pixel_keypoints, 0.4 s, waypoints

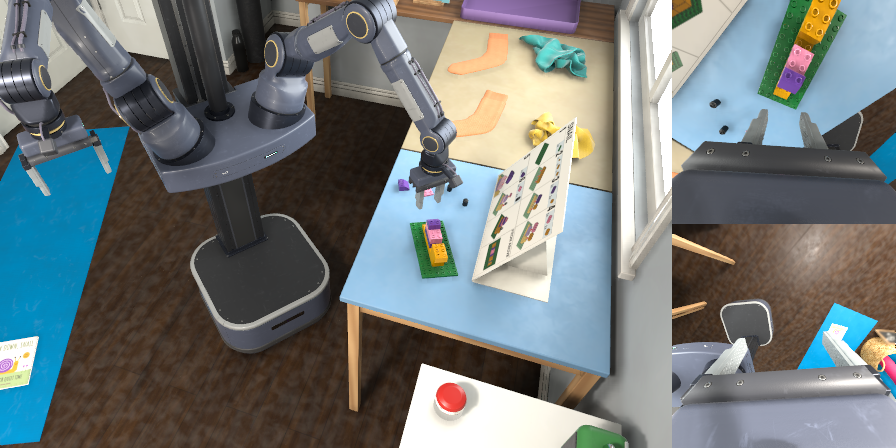R -522 -94 1033, 3 65 76, -86 40 -32, 110. L 249 -63 1386, 3 66 75, -92 32 -24, 46. Base. Camera 1886, -3 -66 -75

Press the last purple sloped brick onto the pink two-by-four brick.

R215358500 L582395559571455546583431564 B500500500
